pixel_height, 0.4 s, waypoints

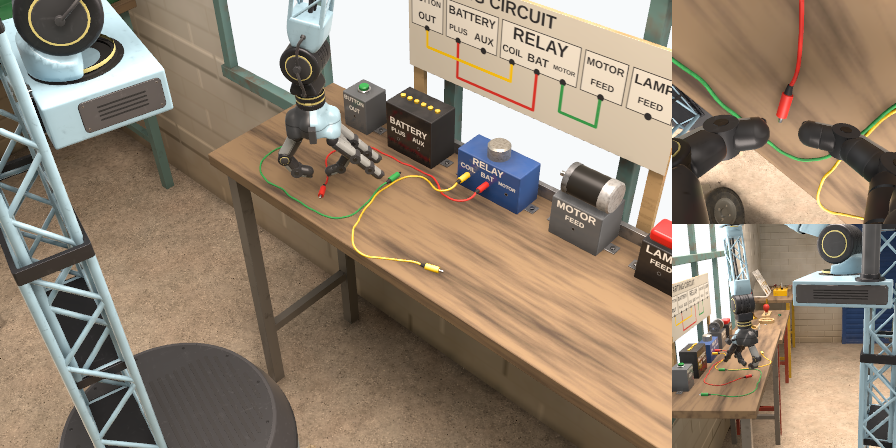R -114 1061 1369, 1 100 -3, 100 -1 1, 23, tips 0 -24 158, 30 122 159, 0 22 160, -30 125 157. Base. Camera 1114, -5 66 75, 100 7 0

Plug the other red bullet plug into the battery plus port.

R322179025500506500489t500504498i500501499m500493497r500498501
